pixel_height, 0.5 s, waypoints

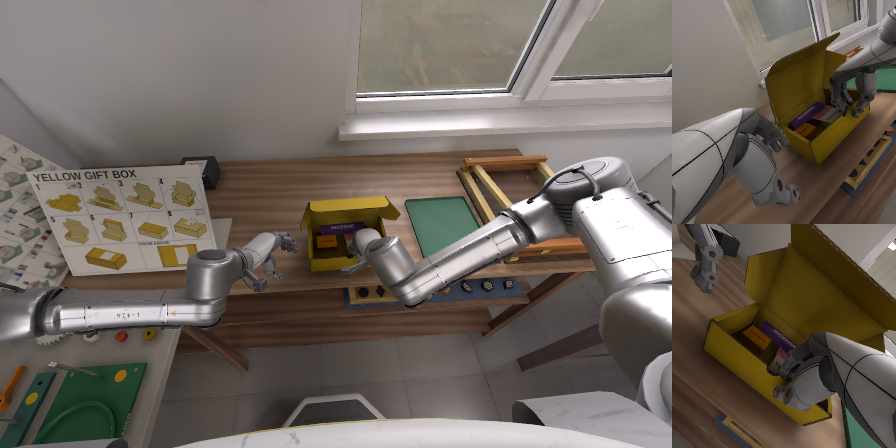R 68 645 394, 0 100 8, -18 -8 98, 1, tips 17 43 134, 26 61 135, 7 60 134, -11 58 131. L -129 611 363, 30 94 13, -26 21 -94, 59, tips 12 -13 134, 25 -88 135, 6 -88 135, -11 -89 132. Base. Camera 701, 0 78 63, 100 0 0

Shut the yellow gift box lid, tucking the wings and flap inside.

R359257056500500500531t497482501i499516501m500515501r500517500 L286261090500500500499t500500500i500500500m500499500r500500500 B500500500
